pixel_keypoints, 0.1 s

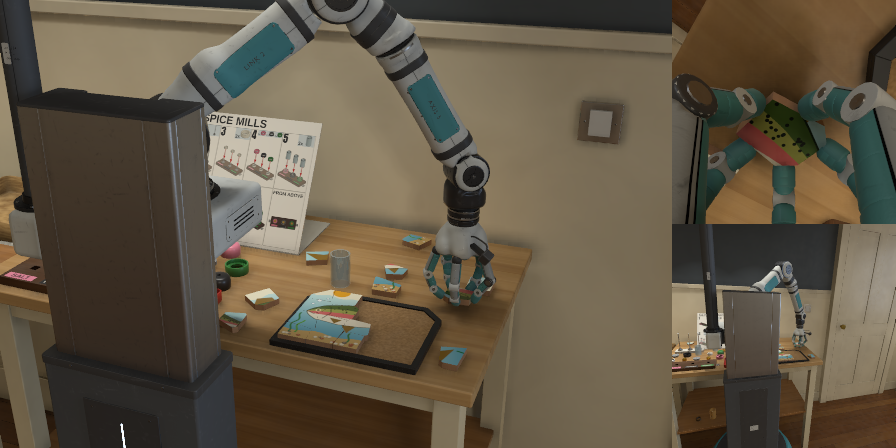R 239 132 1573, 0 92 39, -81 -23 54, 49, tips 0 -34 146, 28 -9 146, 19 27 146, -18 24 146, -28 -9 146. Base. Camera 781, -1 -92 -40

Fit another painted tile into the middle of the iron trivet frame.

R618508493625601493604585494t500508497i487505494m494490495r507491495l512504495 B500500500
